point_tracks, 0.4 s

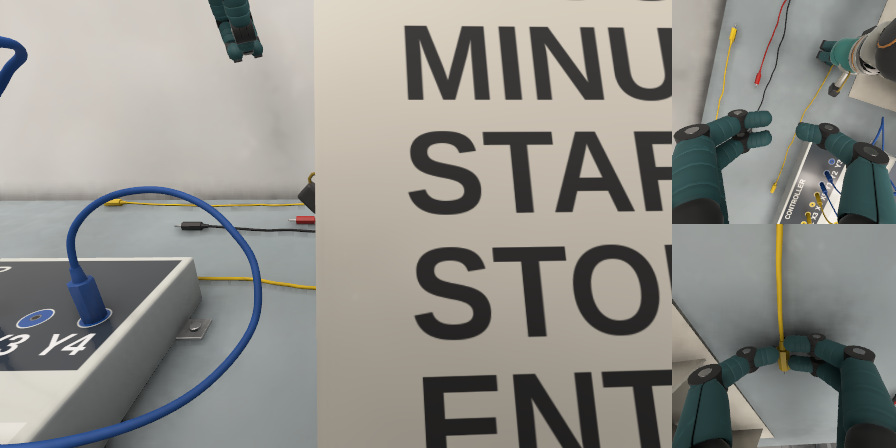R 71 70 298, 21 90 37, 7 -39 92, 6, tips 0 -14 130, 12 8 130, -12 11 130. L -92 -177 302, 22 87 43, 28 37 -89, 23, tips 0 20 129, 12 -20 131, -12 -20 131. Base. Head 0 23. Camera 985, 0 -92 -39
0: (387.3, 179.4, 0.253)
1: (405.2, 297.7, 0.286)
2: (401.4, 282.5, 0.310)
3: (0.000, -0.014, 0.130)
4: (0.012, 0.008, 0.130)
5: (-0.012, 0.011, 0.130)
10: (199.1, -97.9, 0.250)
11: (248.0, 52.7, 0.283)
12: (247.6, 59.0, 0.321)
13: (0.000, 0.020, 0.129)
14: (0.012, -0.020, 0.131)
15: (-0.012, -0.020, 0.131)
base: (0.000, 0.000, 0.000)
head: (0.001, 0.401)

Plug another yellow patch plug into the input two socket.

0: (394.3, 148.5, 0.247)
1: (408.9, 271.9, 0.282)
2: (406.0, 261.5, 0.300)
3: (0.000, 0.007, 0.116)
4: (0.012, -0.006, 0.120)
5: (-0.012, -0.006, 0.120)
10: (208.2, -62.9, 0.252)
11: (250.2, 83.7, 0.283)
12: (250.0, 86.4, 0.322)
13: (0.000, 0.021, 0.130)
